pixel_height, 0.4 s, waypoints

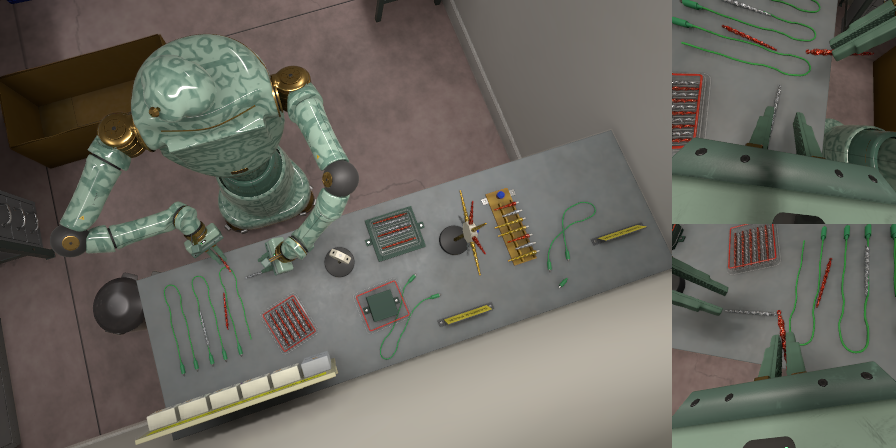R -375 1373 149, 41 74 -54, -79 0 -61, 8. L -234 1383 130, -63 75 -22, -34 0 94, 28. Base. Camera 1463, 1 98 19, 100 -1 0

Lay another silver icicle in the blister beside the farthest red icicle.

R220258090500500500497 L256272034499501501500 B500500500
